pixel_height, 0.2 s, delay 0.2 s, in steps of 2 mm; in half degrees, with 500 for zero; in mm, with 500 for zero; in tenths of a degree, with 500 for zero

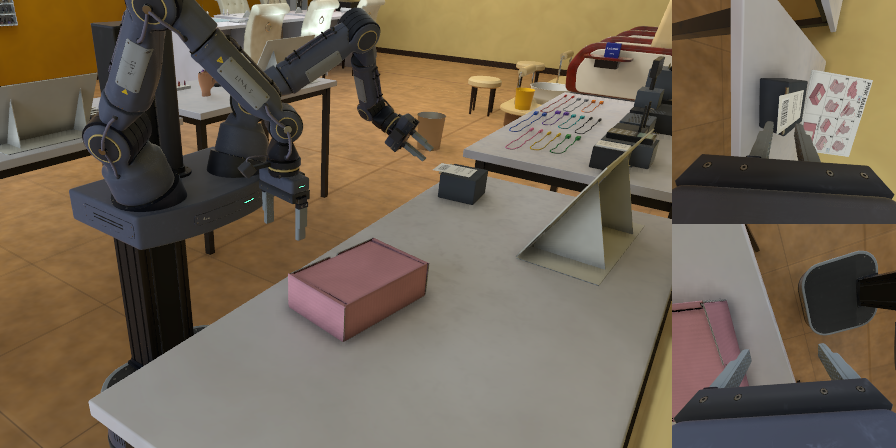R -96 512 1087, 0 100 1, -69 -1 73, 96. L 288 518 1647, 75 50 -44, 43 -87 -26, 30. Base. Camera 1409, 1 42 91, 100 -3 0

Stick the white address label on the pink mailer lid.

R283224448500500500500 L438164431500500500500 B500500500
